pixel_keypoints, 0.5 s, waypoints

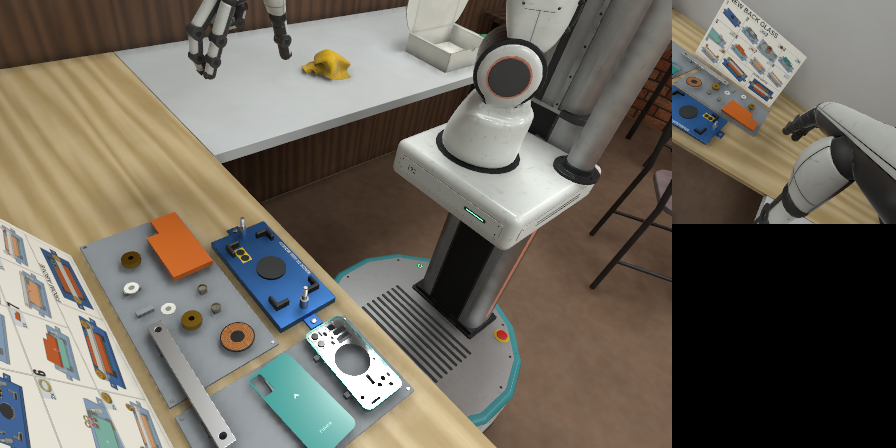R -159 -298 834, -12 73 67, -77 36 -53, 136, tips 21 -16 175, 34 148 177, 9 149 178, -14 57 94, -30 56 84. Base. Camera 616, 12 -73 -67

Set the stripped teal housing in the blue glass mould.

R406171265450284301357317278t500500500i500500500m500500500r500500500l500500500 B500500500
